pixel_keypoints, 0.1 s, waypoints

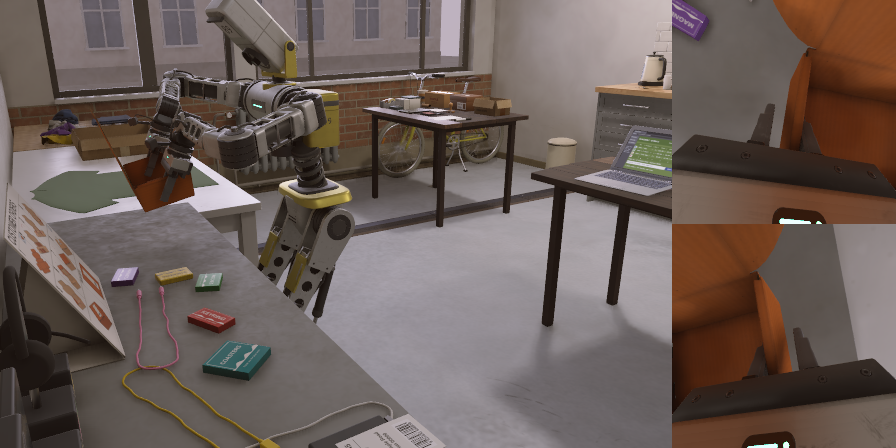R -586 -164 1826, -34 93 13, -44 -28 85, 27. L -478 -80 1629, -38 91 19, -43 -35 83, 27. Base. Camera 563, -2 -95 -31

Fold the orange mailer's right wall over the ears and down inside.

R323366503312421504311419499 L343397499326453501331462496 B500500500
